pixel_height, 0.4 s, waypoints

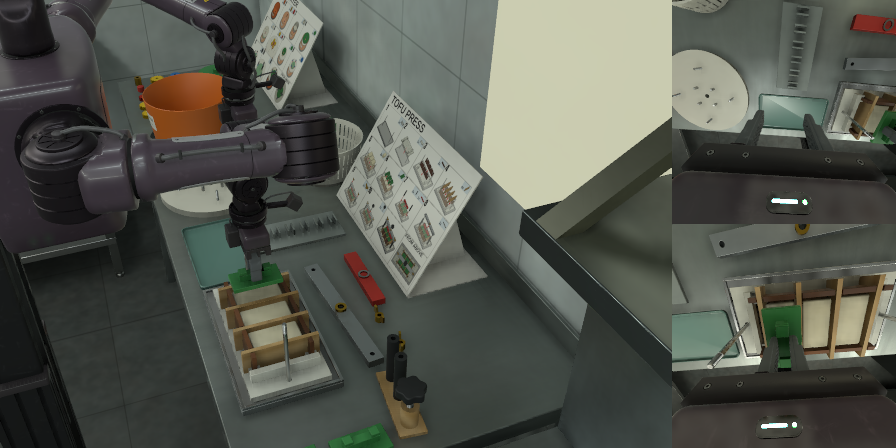R -174 880 1083, 0 100 0, 34 0 -94, 15. L -212 778 1372, 0 100 0, 35 0 -94, 56. Base. Camera 1008, -1 58 81, 100 2 0

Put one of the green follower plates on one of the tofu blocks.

R255278106501500500492 L244150230499501500500 B500500500
